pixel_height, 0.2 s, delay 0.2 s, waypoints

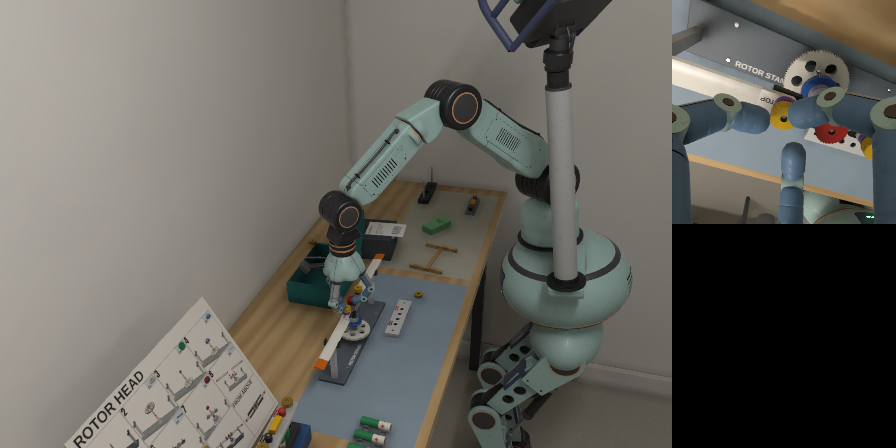R -26 904 1240, 1 100 -1, 48 0 88, 23, tips 0 -19 132, 18 2 131, -14 16 132. Base. Camera 1040, -3 48 88, 100 6 0

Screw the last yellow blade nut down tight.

R355278201500500500521t500489501i509512501m489501501 B500500500
